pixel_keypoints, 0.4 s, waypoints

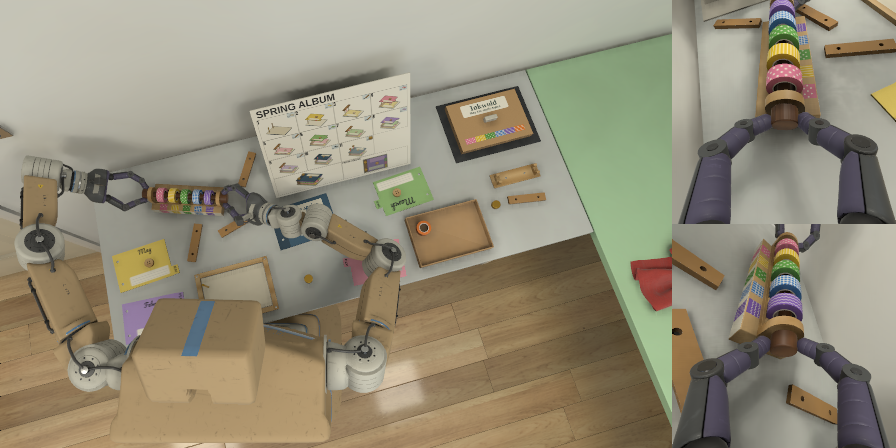R -314 -72 1261, -83 -28 48, 4 -89 -45, 24, tips 0 -21 146, 0 20 146. L -553 -88 1262, 79 13 60, -5 99 -15, 22, tips 0 20 145, 0 -18 145. Base. Camera 1264, 1 -24 -97

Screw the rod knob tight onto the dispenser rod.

R421468495390468494390454506t500514495i500480493 L261454500308461504308447497t500488496i500516494 B500501500
